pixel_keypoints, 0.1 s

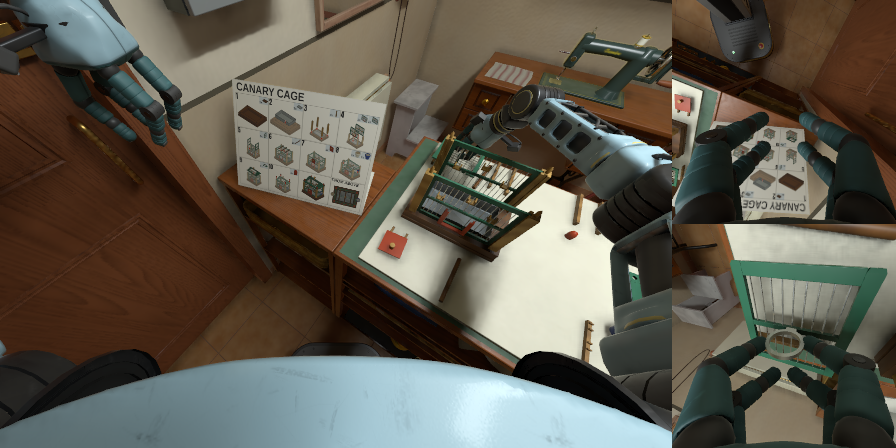R 385 -242 687, -15 4 99, -57 82 -12, 34, tips 18 -24 131, 19 26 131, -19 11 127, -19 -11 127. L -258 -136 311, 0 54 84, -98 -17 11, 31, tips 19 23 131, 19 -23 131, -19 -23 131, -19 24 131. Base. Head 0 57. Camera 539, 0 -54 -84

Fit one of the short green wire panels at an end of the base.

R658350489628370489622386492t500510498i500484496m500500500 L218162470293341481329349479i500500500m500500500r500500500
